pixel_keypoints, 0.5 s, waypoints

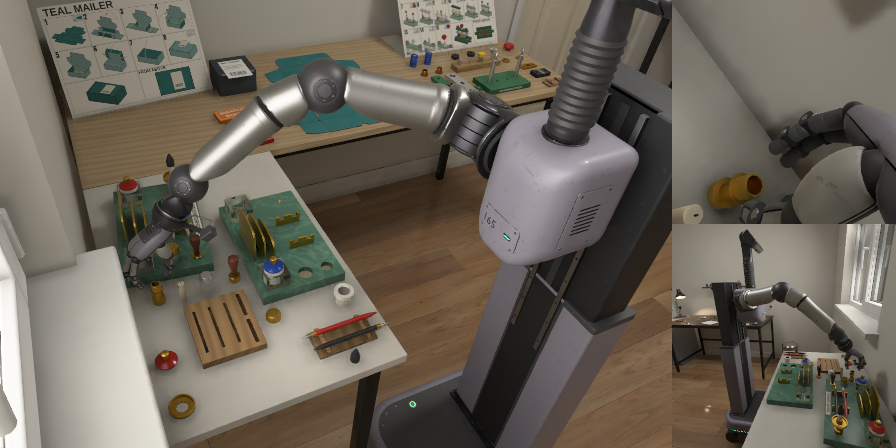R -345 99 1056, -5 75 66, -84 32 -43, 38, tips 12 14 104, 20 65 105, 5 65 105, -8 34 55. Base. Camera 854, 6 -76 -65

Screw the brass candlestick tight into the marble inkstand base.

R312540538334600533309613538t500506500i500493500m500493500r500500500 B500500500
